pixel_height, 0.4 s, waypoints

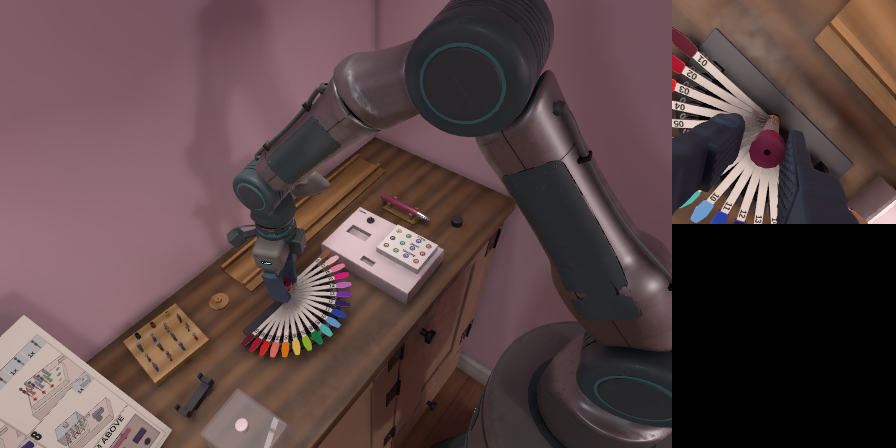R -134 691 513, -1 100 0, 23 0 97, 31. Camera 768, -4 73 69, 100 6 0

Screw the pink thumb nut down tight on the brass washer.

R285276077500482500500
